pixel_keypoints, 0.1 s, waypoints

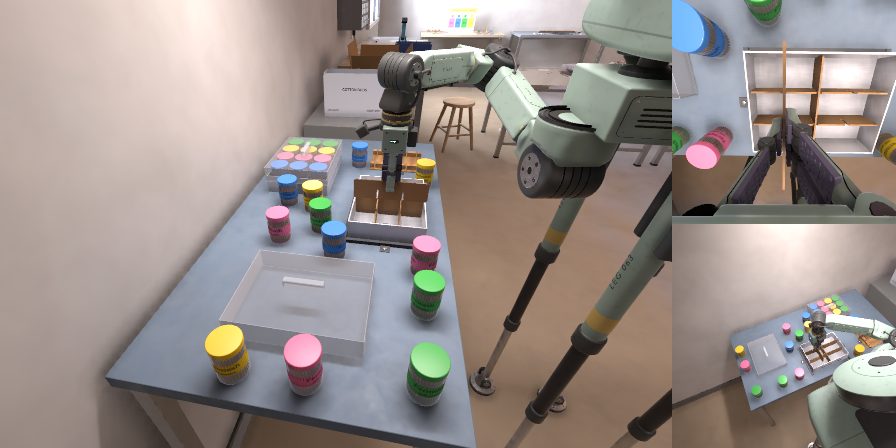R 130 -96 780, 1 82 58, 18 -57 80, 2. Base. Camera 506, -1 -82 -58

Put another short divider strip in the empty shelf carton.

R557391530552462531552457523 B500500500
